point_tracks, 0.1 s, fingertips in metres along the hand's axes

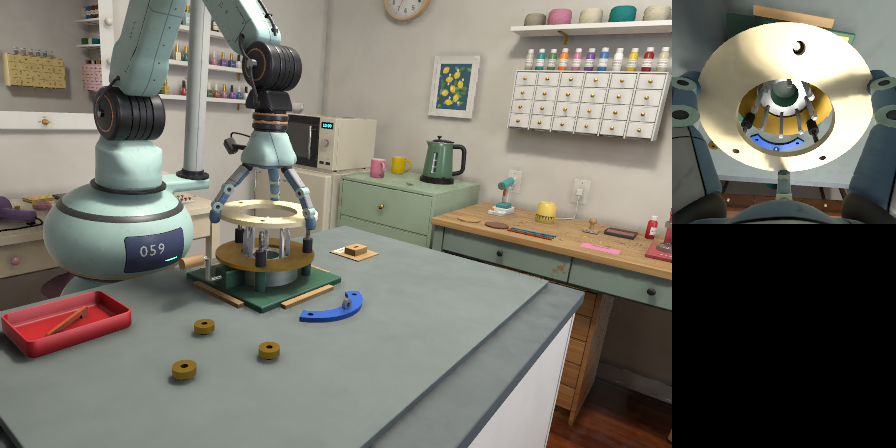R -122 -13 820, -7 97 25, 88 -6 48, 142, tips 0 -91 140, 80 46 140, -80 46 140. Base. Camera 334, 7 -97 -25
0: (268.5, 147.0, 0.790)
1: (220.6, 217.9, 0.781)
2: (307.7, 213.1, 0.859)
3 thumb: (0.000, -0.091, 0.140)
4 index: (0.080, 0.046, 0.140)
5 middle: (-0.080, 0.046, 0.140)
base: (0.000, 0.000, 0.000)

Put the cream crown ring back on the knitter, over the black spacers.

0: (268.3, 146.8, 0.790)
1: (220.5, 217.7, 0.781)
2: (307.5, 213.0, 0.859)
3 thumb: (0.001, -0.070, 0.147)
4 index: (0.044, 0.027, 0.151)
5 middle: (-0.046, 0.029, 0.150)
